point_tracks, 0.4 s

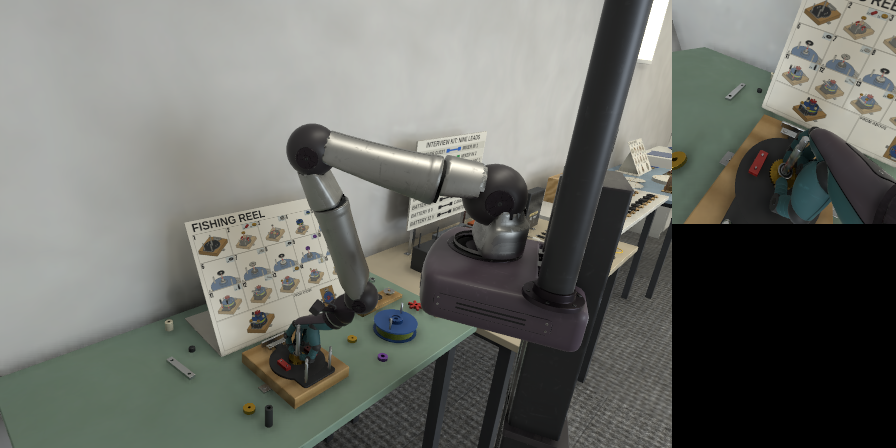R -95 323 1086, -30 95 10, -69 -29 66, 12, tips 17 28 107, 18 64 109, 7 45 62, -10 43 55, -22 42 51. Base. Camera 732, 6 -93 -35
0: (310.6, 310.6, 1.074)
1: (300.0, 360.0, 1.075)
2: (291.7, 353.6, 1.096)
3: (0.017, 0.028, 0.107)
4: (0.018, 0.064, 0.109)
5: (0.007, 0.045, 0.062)
6: (-0.010, 0.043, 0.055)
7: (-0.022, 0.042, 0.051)
base: (0.000, 0.000, 0.000)

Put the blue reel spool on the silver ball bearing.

0: (310.5, 310.0, 1.074)
1: (300.8, 360.1, 1.073)
2: (290.8, 352.4, 1.098)
3: (0.017, 0.024, 0.106)
4: (0.017, 0.070, 0.107)
5: (0.007, 0.044, 0.072)
6: (-0.010, 0.041, 0.061)
7: (-0.021, 0.038, 0.056)
